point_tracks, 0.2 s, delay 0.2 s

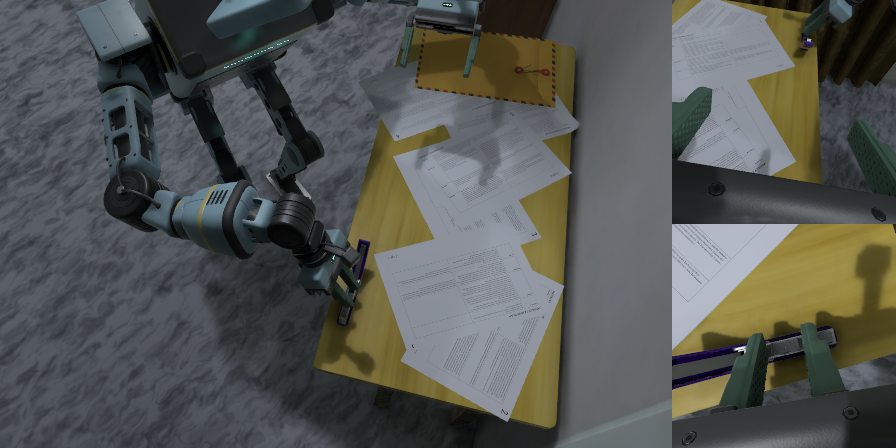R 25 129 1002, 47 64 61, -33 77 -55, 28. L 189 -303 1021, -22 98 3, -95 -22 21, 110. Camera 986, 0 -49 -87
0: (317.1, 252.8, 0.929)
1: (352.3, 281.0, 1.015)
2: (344.2, 302.6, 0.989)
10: (448.3, 2.3, 1.018)
11: (400.9, 59.2, 1.035)
12: (468.5, 69.7, 1.007)

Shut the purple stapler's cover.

0: (321.7, 232.6, 0.938)
1: (357.2, 273.3, 1.007)
2: (342.8, 291.2, 0.981)
10: (448.2, 2.2, 1.018)
11: (400.9, 59.1, 1.035)
12: (468.5, 69.7, 1.007)
